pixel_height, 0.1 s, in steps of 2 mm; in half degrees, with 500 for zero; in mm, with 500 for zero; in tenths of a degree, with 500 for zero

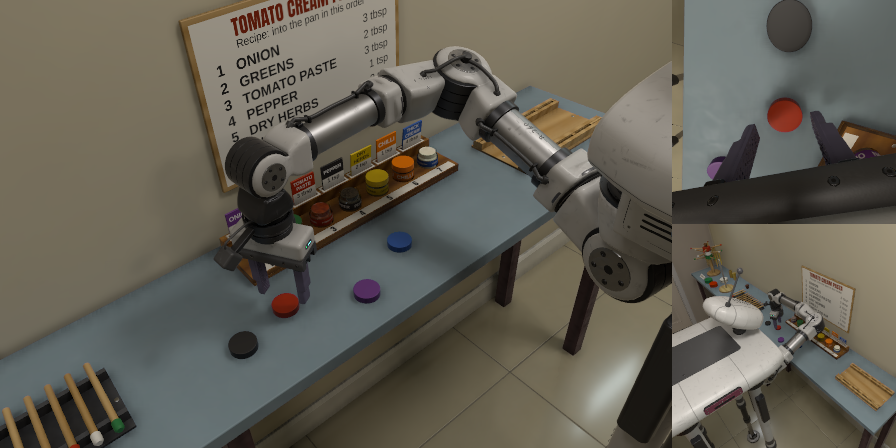R -131 617 606, 1 100 0, -93 0 38, 58. Base. Camera 1379, -5 63 77, 100 8 0

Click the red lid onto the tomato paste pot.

R282290379500500500500 B500500500
